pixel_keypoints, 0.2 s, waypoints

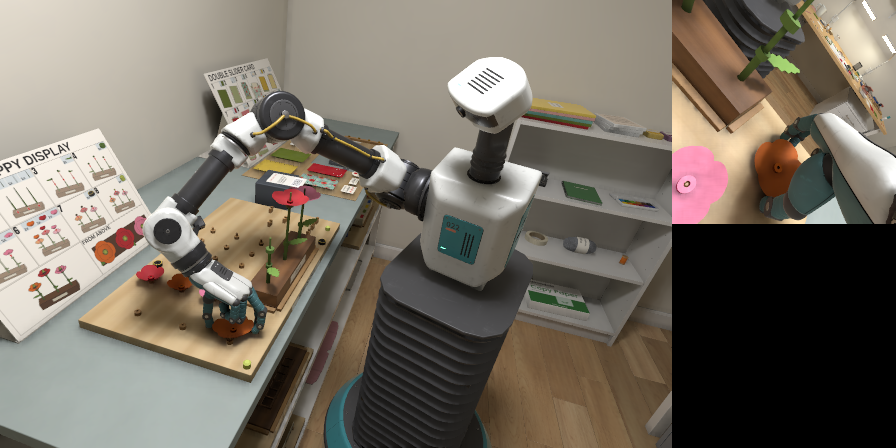R -200 192 800, -6 93 36, 100 7 1, 74, tips 15 3 124, 24 92 125, 6 92 125, -10 41 63, -21 40 57. Base. Camera 618, 11 -87 -49

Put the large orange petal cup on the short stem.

R395557493374638493420641493t500501500i500500500m500499500r500500500l500499501 B500500500
